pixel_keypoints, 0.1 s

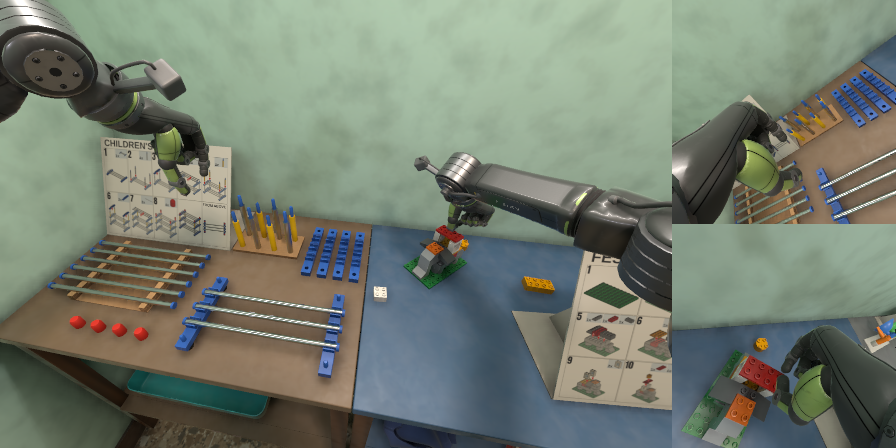R 304 11 685, 0 76 65, 83 -36 43, 0, tips 18 37 107, 19 56 108, 7 44 74, -10 40 66, -22 40 59. L -234 -76 449, 0 76 65, -17 64 -75, 25, tips 15 -19 125, 15 -75 125, 6 -44 74, -10 -40 67, -21 -39 59. Base. Camera 597, 0 -76 -65

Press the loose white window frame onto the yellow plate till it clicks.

R635445503616508499623502504t500497504i499505506m499500504r500500500l500500500 L329316504350442498366419506t500500500i501500500m500500500r500500500l500500500 B500500500
